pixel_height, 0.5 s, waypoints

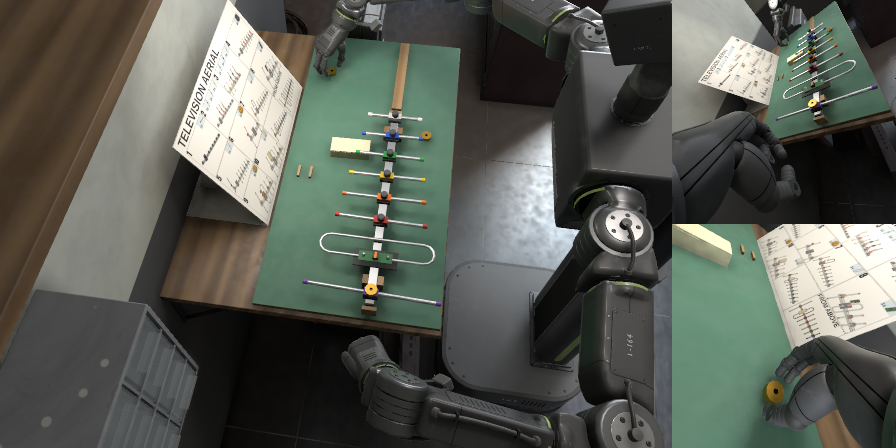R -35 1087 1095, 0 100 0, -79 0 -62, 32, tips 13 17 104, 20 62 105, 5 62 105, -8 34 56, -18 33 50. L 38 932 265, 0 100 0, 37 0 -93, 3, tips 15 -28 91, 15 -51 92, 5 -37 62, -9 -34 56, -18 -33 50. Base. Camera 1122, -2 87 50, 100 2 0

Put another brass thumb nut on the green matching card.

R331069027500498500499t500502500i500499500m500499500r500500499l500499500 L372367189t500500500i500500500m500501500r500500500l500500500 B500500500
